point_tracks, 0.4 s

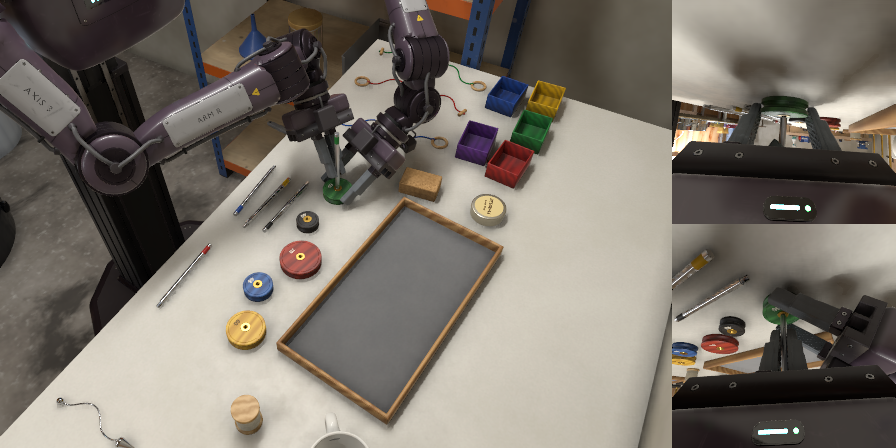R -1 -97 1009, 31 89 32, 84 -42 34, 7. L 4 -67 1037, -67 72 18, 55 64 -53, 54. Camera 1571, 0 -64 -77
0: (312.2, 103.4, 0.970)
1: (327.9, 171.1, 1.004)
2: (340.6, 165.3, 1.013)
10: (382.0, 137.1, 1.016)
11: (348.5, 198.7, 1.017)
12: (326.1, 174.2, 1.056)

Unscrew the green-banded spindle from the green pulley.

0: (306.9, 106.2, 0.967)
1: (330.0, 171.1, 1.005)
2: (338.4, 165.8, 1.014)
10: (382.4, 136.7, 1.016)
11: (347.7, 196.8, 1.020)
12: (328.1, 175.5, 1.054)
